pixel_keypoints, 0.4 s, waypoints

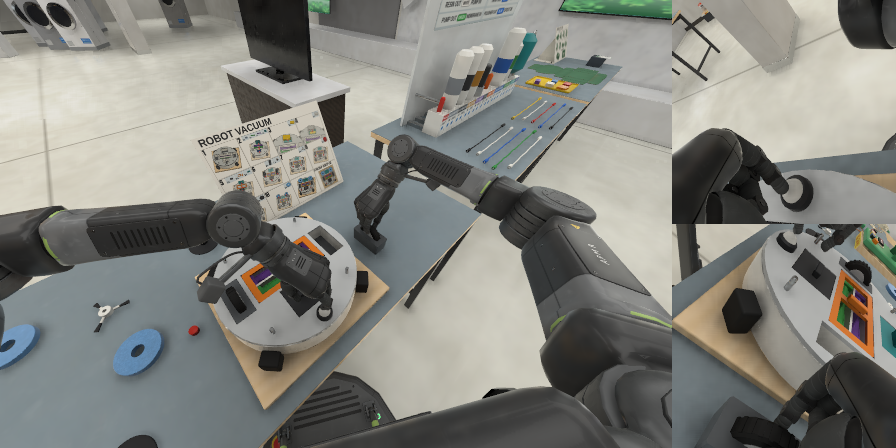R 100 12 645, -1 66 75, -75 49 -45, 5, tips 15 33 124, 16 60 126, 7 46 63, -10 43 56, -22 42 51. L -52 155 447, 0 66 75, -95 -22 20, 25, tips 15 -19 124, 15 -75 125, 6 -43 74, -10 -40 66, -21 -39 60. Base. Head -11 46. Camera 1380, 1 -67 -75

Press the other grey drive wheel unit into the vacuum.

R540457495535502493532506499t503522492i504478490m500500500r500500500l501499500 L467568492461608495485619493t499500500i500500500m500500500r500500500l500500500 B500500500
